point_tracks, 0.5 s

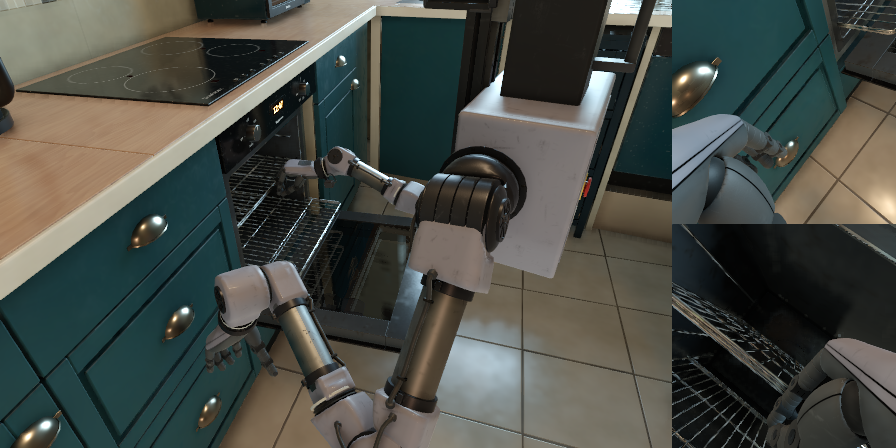R -170 -102 1389, -55 66 52, -83 -51 -23, 0, tips 15 40 124, 21 51 125, 5 47 124, -11 48 121, -29 52 109. L -161 266 852, 30 87 39, 76 3 -65, 96, tips 15 12 123, 26 -105 124, 5 -106 125, -16 -106 122, -40 -102 103. Base. Camera 1219, -4 -83 -56
0: (300.1, 162.6, 1.327)
1: (283.4, 192.2, 1.392)
2: (277.9, 188.9, 1.387)
3: (0.015, 0.040, 0.124)
4: (0.021, 0.051, 0.125)
5: (0.005, 0.047, 0.124)
6: (-0.011, 0.048, 0.121)
7: (-0.029, 0.052, 0.109)
10: (226.0, 312.4, 0.804)
11: (270.9, 369.3, 0.814)
12: (232.7, 354.8, 0.889)
13: (0.015, 0.012, 0.123)
14: (0.026, -0.105, 0.124)
15: (0.005, -0.106, 0.125)
16: (-0.016, -0.106, 0.122)
17: (-0.040, -0.102, 0.103)
base: (0.000, 0.000, 0.000)

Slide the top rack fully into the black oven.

0: (306.5, 166.4, 1.323)
1: (289.7, 195.8, 1.388)
2: (284.1, 192.4, 1.383)
3: (0.016, 0.044, 0.123)
4: (0.021, 0.049, 0.124)
5: (0.005, 0.049, 0.125)
6: (-0.012, 0.052, 0.122)
10: (224.0, 311.6, 0.805)
11: (268.8, 368.4, 0.814)
12: (230.7, 353.9, 0.890)
